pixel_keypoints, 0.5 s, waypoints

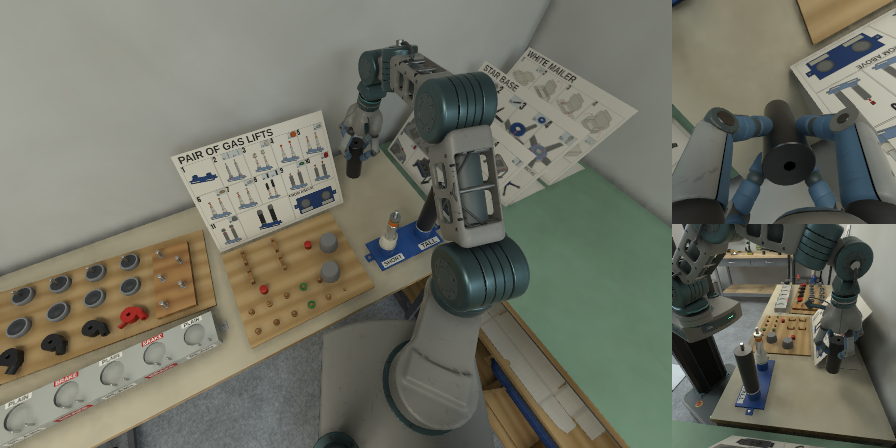R 60 -225 885, -14 51 85, -69 -66 29, 44, tips 0 -31 157, 32 0 157, 0 32 157, -31 0 157. Base. Head 1 57. Camera 788, 0 -55 -84

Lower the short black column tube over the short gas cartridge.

R554332405545392419540373424t500515494i477500490m500479491r521500491 B500500500 E500500
